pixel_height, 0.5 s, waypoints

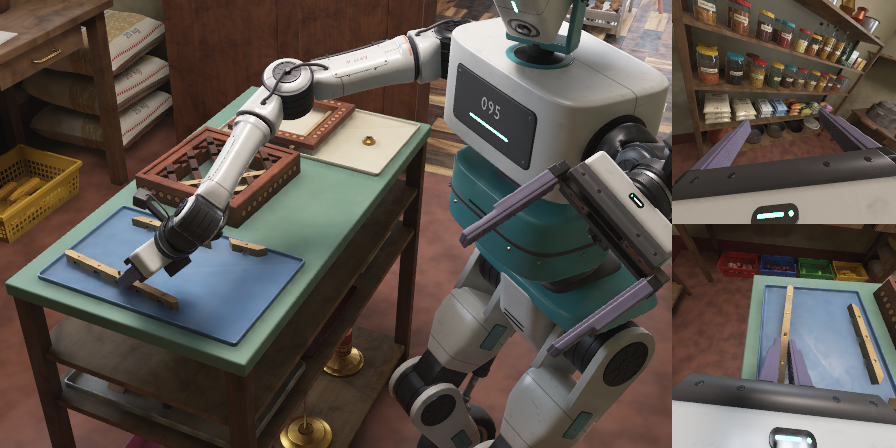R -352 934 1185, -58 73 36, 53 0 85, 13. L 186 528 659, -82 29 -49, -57 -44 69, 128. Base. Camera 967, 1 57 82, 100 -1 0

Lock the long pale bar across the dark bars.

R131243093500494500487 L515287440 B500500500
